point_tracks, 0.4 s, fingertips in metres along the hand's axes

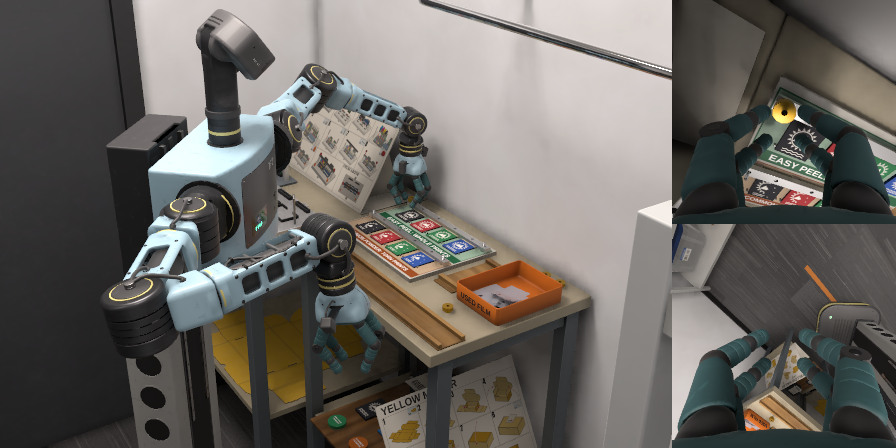R 28 219 1432, 19 90 39, -95 7 29, 30, tips 19 -23 131, 19 23 131, -19 23 131, -19 -23 131. L 197 -66 2376, 1 90 44, 84 23 -49, 27, tips 19 22 131, 19 -21 131, -19 -21 131, -19 21 131. Base. Camera 1018, -2 -90 -44
0: (338.8, 293.8, 1.385)
1: (367.2, 357.7, 1.425)
2: (337.6, 358.4, 1.439)
3 thumb: (0.019, -0.023, 0.131)
4 index: (0.019, 0.023, 0.131)
5 middle: (-0.019, 0.023, 0.131)
6 ring: (-0.019, -0.023, 0.131)
10: (409.1, 156.9, 2.324)
11: (415.7, 200.3, 2.365)
12: (400.4, 196.6, 2.388)
13 thumb: (0.019, 0.022, 0.131)
14 index: (0.019, -0.021, 0.131)
15 middle: (-0.019, -0.021, 0.131)
16 ring: (-0.019, 0.021, 0.131)
base: (0.000, 0.000, 0.000)

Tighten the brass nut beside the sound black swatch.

0: (339.0, 293.9, 1.385)
1: (367.5, 357.7, 1.425)
2: (337.8, 358.4, 1.440)
4 index: (0.019, 0.024, 0.131)
10: (415.8, 157.0, 2.322)
11: (422.3, 196.9, 2.383)
12: (407.2, 200.1, 2.366)
13 thumb: (0.019, 0.021, 0.132)
14 index: (0.019, -0.022, 0.131)
